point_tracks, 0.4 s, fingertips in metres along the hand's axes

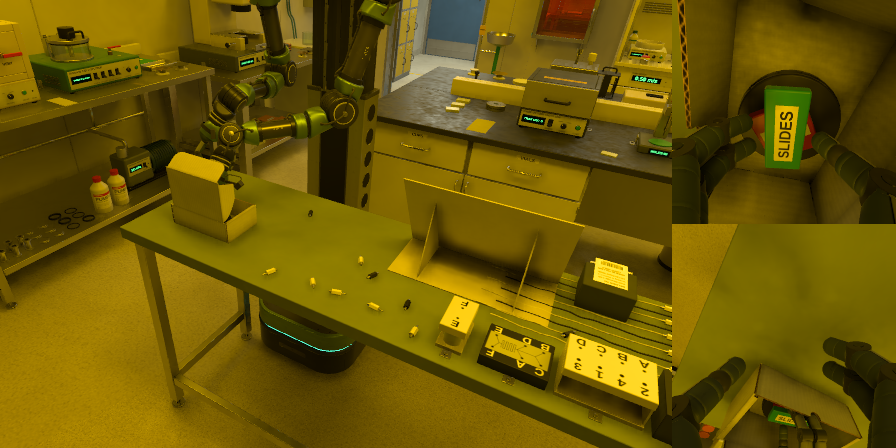R -404 -197 1541, -1 92 38, 98 -6 17, 68, tips 0 -43 145, 12 42 146, -12 42 146. L -377 -43 1409, -19 81 55, -32 48 -81, 50, tips 0 33 146, 12 -36 147, -12 -32 147. Base. Camera 1608, 4 -85 -52
0: (212.7, 129.6, 1.494)
1: (202.6, 165.5, 1.533)
2: (229.2, 164.6, 1.548)
3 thumb: (0.000, -0.043, 0.145)
4 index: (0.012, 0.042, 0.146)
5 middle: (-0.012, 0.042, 0.146)
10: (215.3, 175.5, 1.343)
11: (207.5, 214.4, 1.380)
12: (219.7, 204.0, 1.438)
13 thumb: (0.000, 0.033, 0.146)
14 index: (0.012, -0.036, 0.147)
15 middle: (-0.012, -0.032, 0.147)
base: (0.000, 0.000, 0.000)

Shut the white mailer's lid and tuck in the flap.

0: (198.5, 135.6, 1.471)
1: (195.6, 172.2, 1.517)
2: (216.0, 169.8, 1.522)
3 thumb: (0.000, -0.031, 0.145)
4 index: (0.012, 0.030, 0.146)
5 middle: (-0.012, 0.030, 0.146)
10: (214.8, 169.7, 1.334)
11: (207.1, 208.9, 1.372)
12: (219.2, 198.9, 1.428)
13 thumb: (0.000, 0.034, 0.146)
14 index: (0.012, -0.032, 0.147)
